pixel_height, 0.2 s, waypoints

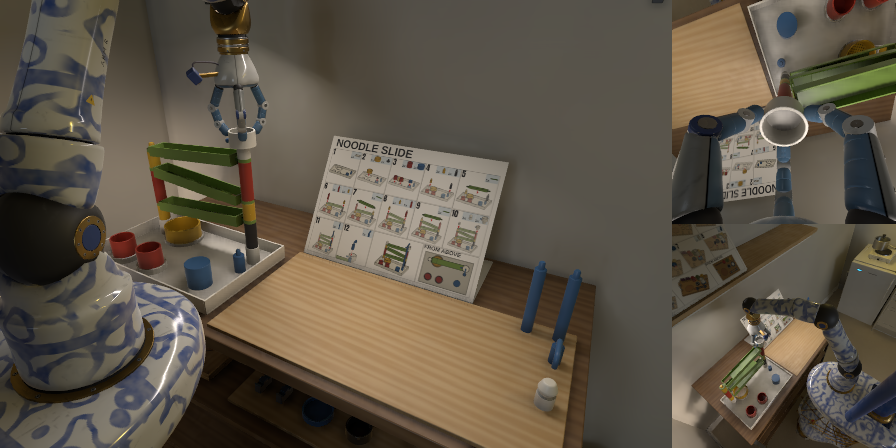R -196 229 900, 0 100 -1, -25 1 97, 53, tips 0 -35 146, 30 17 146, -30 17 146. Base. Camera 554, 0 44 90, 100 0 0

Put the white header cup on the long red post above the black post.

R241130324501500501502t500499500i501501500m499501500 B500500500
